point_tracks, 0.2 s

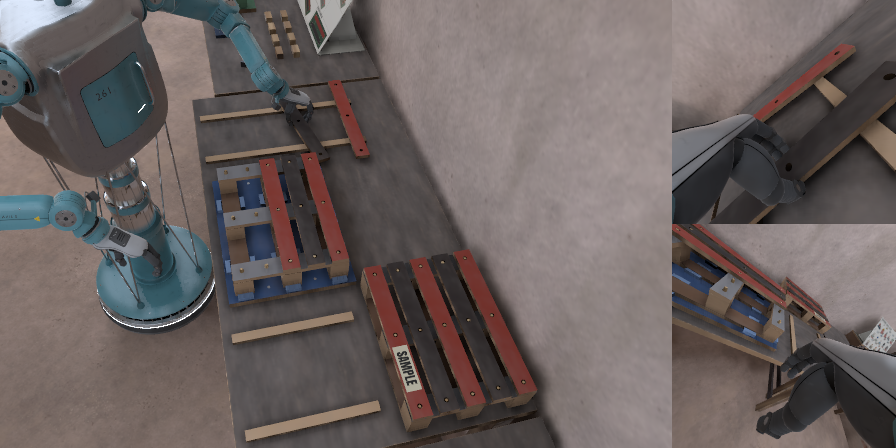R -471 99 1299, -4 62 78, 98 17 -8, 70, tips 15 4 125, 21 89 126, 4 89 125. L -125 -352 1839, -5 62 78, -90 31 -31, 39, tips 15 -18 124, 21 -72 125, 4 -72 125. Base. Camera 1245, 5 -62 -78
0: (125.9, 233.9, 1.205)
1: (121.1, 260.8, 1.303)
2: (156.7, 267.4, 1.296)
3: (0.015, 0.004, 0.125)
4: (0.021, 0.089, 0.126)
5: (0.004, 0.089, 0.125)
10: (297.9, 90.6, 1.745)
11: (290.0, 121.6, 1.830)
12: (306.1, 117.2, 1.848)
13: (0.015, -0.018, 0.124)
14: (0.021, -0.072, 0.125)
15: (0.004, -0.072, 0.125)
base: (0.000, 0.000, 0.000)

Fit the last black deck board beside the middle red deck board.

0: (125.9, 233.9, 1.205)
1: (121.1, 260.8, 1.303)
2: (156.6, 267.4, 1.296)
10: (297.9, 88.3, 1.738)
11: (292.0, 119.0, 1.825)
12: (304.0, 115.7, 1.838)
13: (0.017, -0.043, 0.118)
14: (0.021, -0.054, 0.120)
15: (0.005, -0.061, 0.122)
